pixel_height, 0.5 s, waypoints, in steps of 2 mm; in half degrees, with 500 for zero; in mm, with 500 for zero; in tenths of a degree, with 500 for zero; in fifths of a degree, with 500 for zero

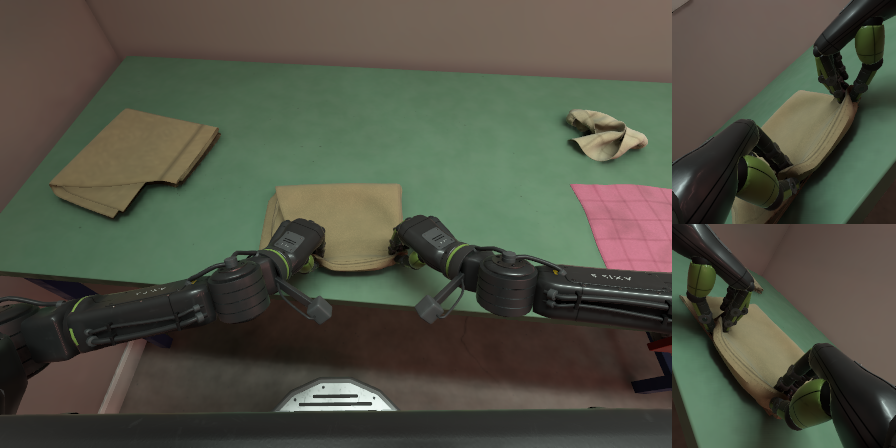R 114 541 292, -22 94 26, -46 -33 82, 1, tips 17 34 124, 21 50 125, 4 49 126, -13 47 122, -28 49 109. L -35 546 289, 17 95 26, -40 30 -86, 5, tips 16 -28 124, 19 -49 125, 5 -48 126, -13 -47 122, -28 -49 109. Base. Head -1 57. Camera 1399, 0 84 55, 100 0 0

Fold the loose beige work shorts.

R401253427500500500499t500517494i499487495m500496498l500500500 L323256424500500500495t501482495i501512495m500506497r500499500l500500500 B500500500 E500500
